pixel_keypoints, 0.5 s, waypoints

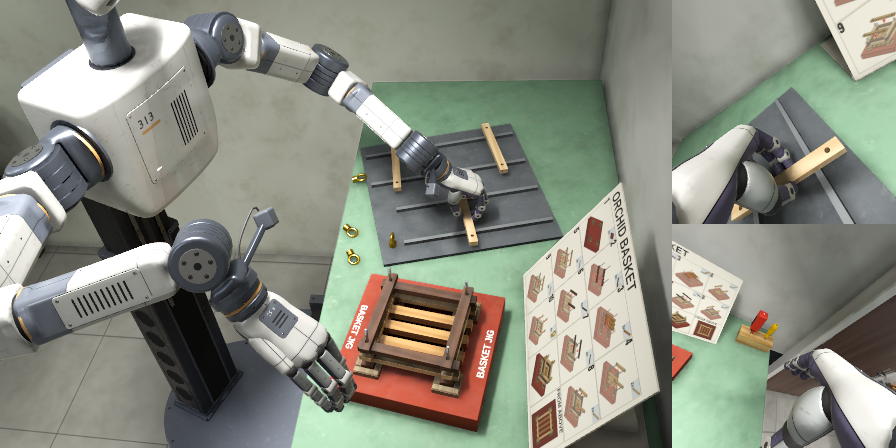R -35 191 913, 12 70 70, 86 28 -43, 96, tips 15 -12 123, 21 106 124, 4 106 125, -13 107 122, -28 104 102. L 305 -22 1627, 13 70 70, -99 13 6, 14, tips 15 -33 124, 23 -62 125, 6 -62 125, -10 -40 61, -21 -39 55. Base. Camera 1198, -12 -70 -70

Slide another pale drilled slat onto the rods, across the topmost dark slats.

R457633500 L629421495625480495633479496t502479492i499510497m500508496r500499496l500499497 B500500500
